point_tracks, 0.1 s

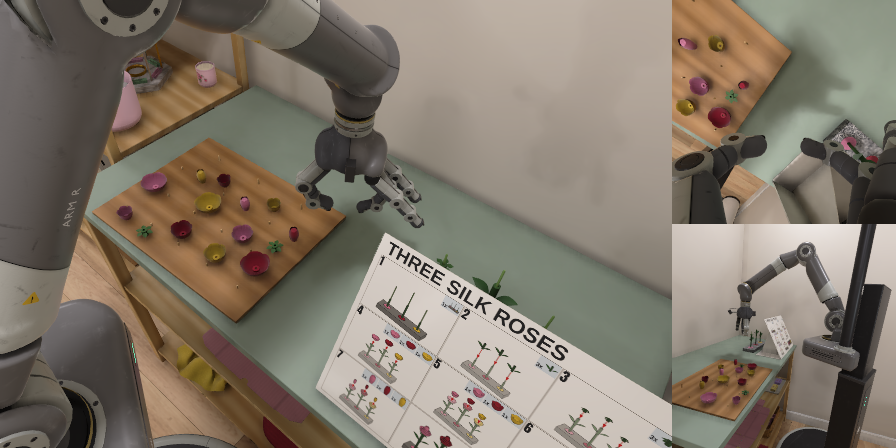R 15 -28 829, -6 67 74, 100 8 1, 40, tips 0 -33 158, 30 125 157, 0 30 160, -30 125 157. Camera 764, 3 -67 -74
0: (349.4, 154.0, 0.740)
1: (326.8, 205.6, 0.829)
2: (360.6, 208.3, 0.829)
3: (0.000, -0.033, 0.158)
4: (0.030, 0.125, 0.157)
5: (0.000, 0.030, 0.160)
6: (-0.030, 0.125, 0.157)

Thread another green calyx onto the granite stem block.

0: (323.2, 150.2, 0.757)
1: (303.9, 200.4, 0.847)
2: (336.3, 206.5, 0.842)
6: (-0.030, 0.126, 0.157)
